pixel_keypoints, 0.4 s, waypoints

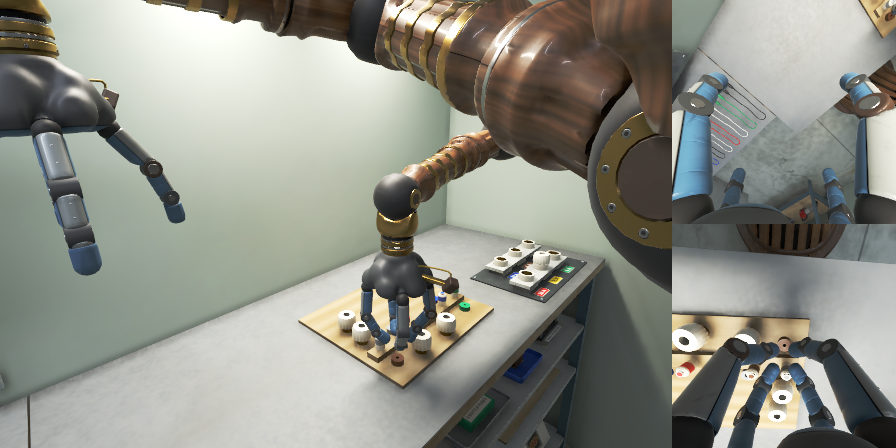R 123 221 701, 6 95 30, -100 5 2, 27, tips 0 -23 179, 23 0 179, 0 24 179, -23 0 179. L -297 9 397, 6 95 29, 76 -23 61, 195, tips 0 110 179, 110 0 179, 0 -110 179, -110 0 179. Base. Camera 501, -5 -95 -30

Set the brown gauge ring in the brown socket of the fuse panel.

R560606516569684515552685515t500507498i491500497m500491497r510500497 L207346500 B500500500
